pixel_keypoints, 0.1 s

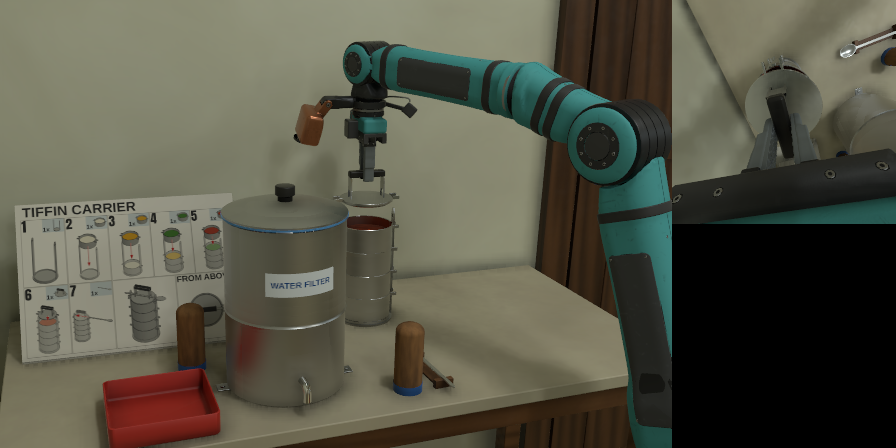R 63 -102 1612, -2 96 29, 24 28 -93, 17. Base. Camera 679, 2 -96 -29

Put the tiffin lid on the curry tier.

R531339501528425496531428506 B500500500
